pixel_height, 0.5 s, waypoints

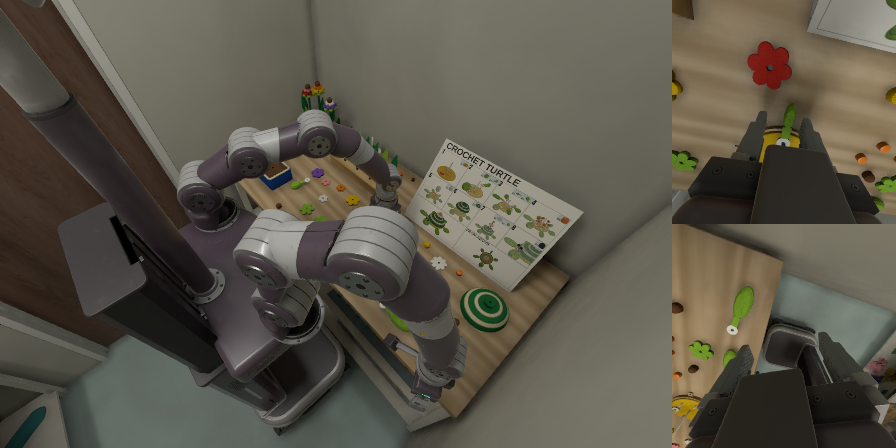R 158 756 132, 0 100 0, -38 0 -93, 94. L 127 839 640, 1 100 0, 66 0 -75, 48. Base. Camera 876, -4 79 61, 100 4 0

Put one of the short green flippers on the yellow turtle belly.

R420379120 L357205060500426499500 B500500500
